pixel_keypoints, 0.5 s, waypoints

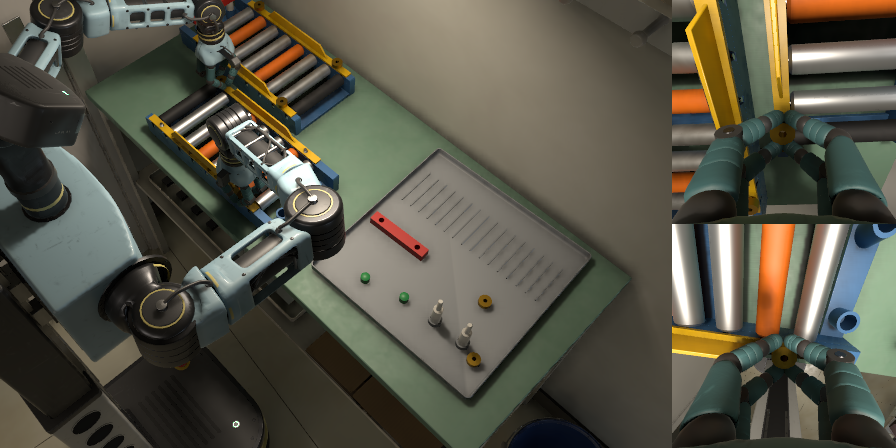R -197 -63 1433, -1 53 85, 82 50 -30, 1, tips 19 -9 130, 19 8 130, -19 8 130, -19 -7 130. L -275 -345 1608, 0 53 85, -75 56 -35, 0, tips 19 7 130, 19 -7 130, -19 -9 129, -19 7 129. Base. Camera 1264, 0 -53 -85

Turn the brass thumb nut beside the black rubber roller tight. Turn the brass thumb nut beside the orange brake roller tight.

R400402500398457496416451505t500493501i500509501m500509502r500491501 L376226500384291496384273504t499510502i500489501m500492502r500511502 B500500500
